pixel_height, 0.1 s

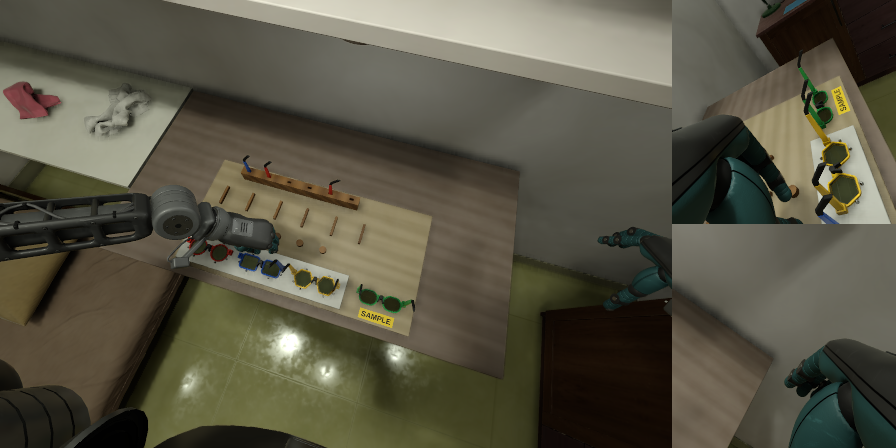R 477 481 99, 0 100 0, 30 0 96, 96, tips 15 -12 123, 21 106 124, 4 106 125, -13 107 122. L -169 632 178, 0 100 0, -100 0 -2, 8, tips 15 -30 124, 15 -63 126, 7 -44 74, -10 -40 66. Base. Head 17 69. Camera 822, 0 93 36, 100 0 0

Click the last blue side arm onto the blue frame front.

R609270341t500500500 L257227193501474498501t501500500i500500500m500501500r500500500
